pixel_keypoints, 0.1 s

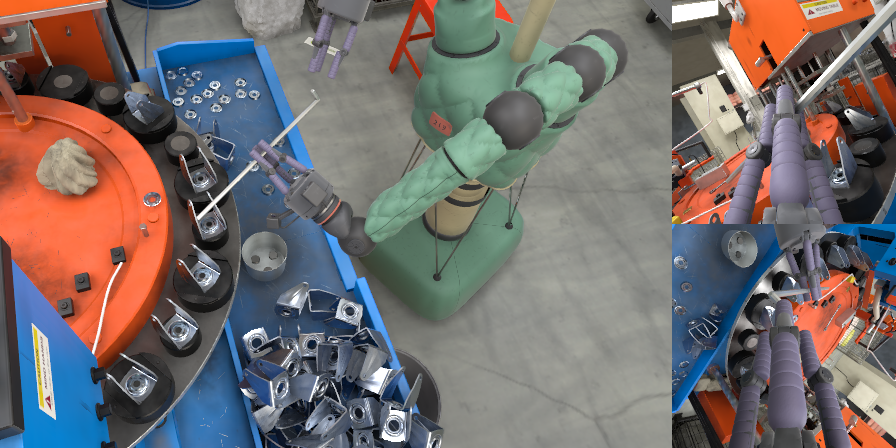R -25 -279 1055, -34 88 34, 27 44 -86, 30. L -136 -130 1064, -73 -64 -26, 42 -71 57, 13. Camera 1940, 6 -52 -85

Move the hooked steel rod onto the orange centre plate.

R506172504480269504487278504 L473455499426384496421395502
